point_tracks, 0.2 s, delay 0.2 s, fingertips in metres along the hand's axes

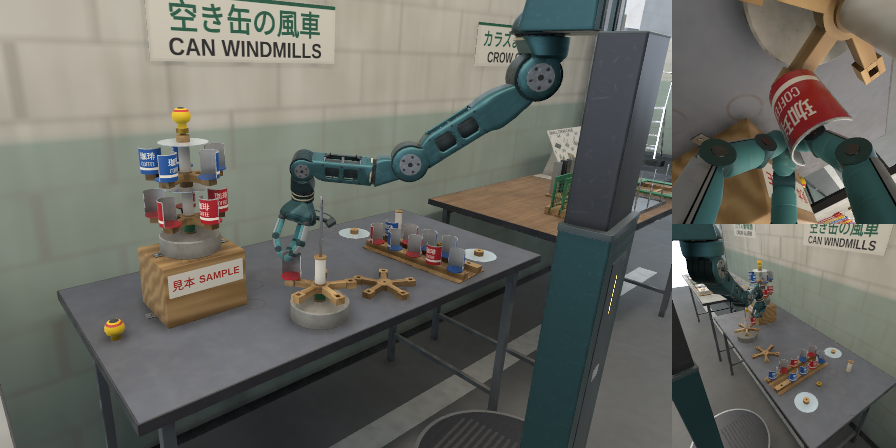R -133 82 1303, -30 95 -7, -26 -15 -95, 0, tips 0 -5 151, 9 5 152, -5 3 151. Base. Camera 643, 2 -95 -32
0: (298.6, 210.8, 1.311)
1: (286.0, 254.3, 1.312)
2: (283.3, 253.6, 1.293)
3 thumb: (0.000, -0.005, 0.151)
4 index: (0.009, 0.005, 0.152)
5 middle: (-0.005, 0.003, 0.151)
base: (0.000, 0.000, 0.000)

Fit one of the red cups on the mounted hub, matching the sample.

0: (298.5, 212.9, 1.313)
1: (285.9, 256.3, 1.315)
2: (283.1, 255.6, 1.295)
3 thumb: (0.001, 0.000, 0.148)
4 index: (-0.008, -0.006, 0.140)
5 middle: (0.004, 0.004, 0.147)
